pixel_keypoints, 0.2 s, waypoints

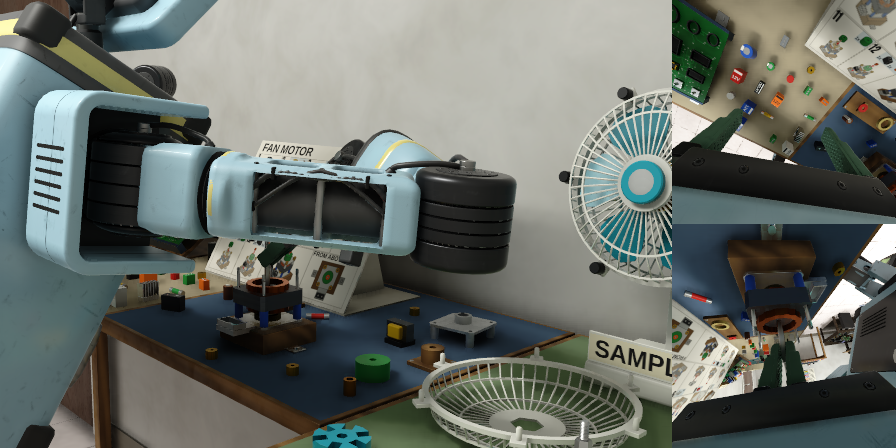R -97 48 1153, -64 56 52, -55 14 -82, 7. L -342 -54 1479, -2 99 17, 88 10 -47, 110. Base. Camera 371, 1 -99 -17

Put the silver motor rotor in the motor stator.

R485478500442545505425551495 L318362500 B500500500
